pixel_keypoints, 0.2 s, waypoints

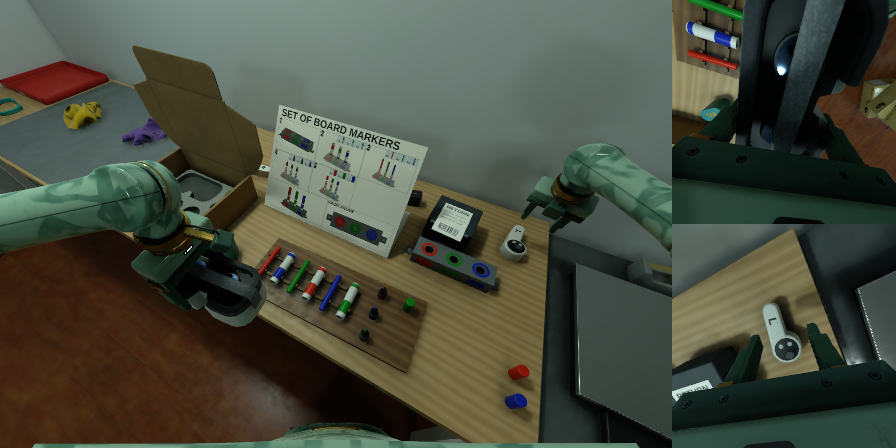R 514 -8 677, 16 49 86, 75 50 -43, 57. L -240 100 484, 0 65 76, -38 71 -60, 88. Base. Head 0 50. Camera 625, 0 -64 -77

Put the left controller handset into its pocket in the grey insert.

R729452499685483499718505499 L335521497347617504383549492 B501497520
